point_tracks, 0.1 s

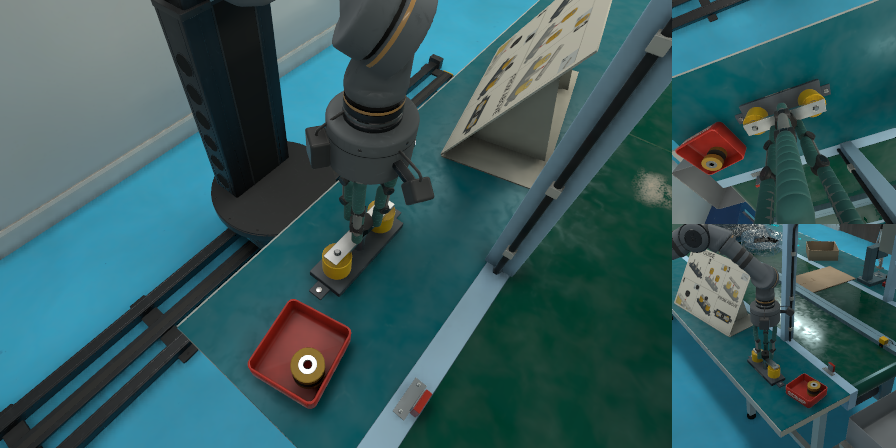R 37 -4 576, -1 57 82, 27 -79 55, 32. Camera 1299, 1 -57 -82
0: (366.1, 163.4, 0.478)
1: (355.8, 234.8, 0.562)
2: (364.1, 206.8, 0.591)

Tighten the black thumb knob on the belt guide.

0: (368.1, 163.3, 0.478)
1: (353.0, 230.5, 0.566)
2: (369.0, 211.1, 0.586)
